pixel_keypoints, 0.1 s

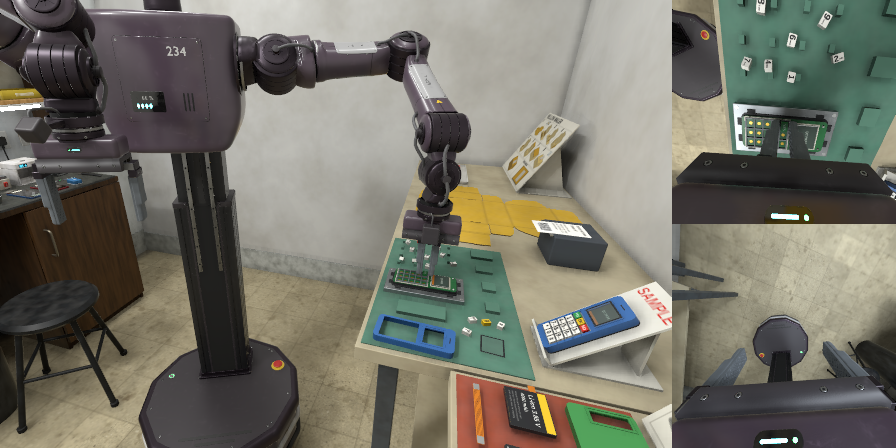R -374 -16 566, -2 92 40, -99 4 -15, 110. L 192 95 762, -2 92 39, 96 13 -25, 13. Base. Camera 1276, 2 -92 -40

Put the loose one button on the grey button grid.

R245369500309481500220486500 L596481497596561496581557498
